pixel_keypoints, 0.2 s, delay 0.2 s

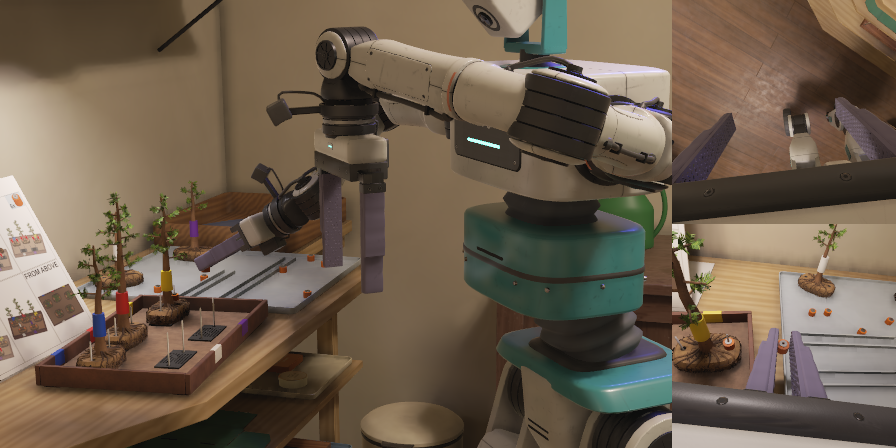R -233 66 2013, -77 43 48, 44 -19 88, 15. L 19 55 1357, 2 98 20, -33 -18 93, 128. Base. Camera 559, -2 -98 -20

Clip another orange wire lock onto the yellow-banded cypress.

R424519448371565456378560450 L513420500 B500500500
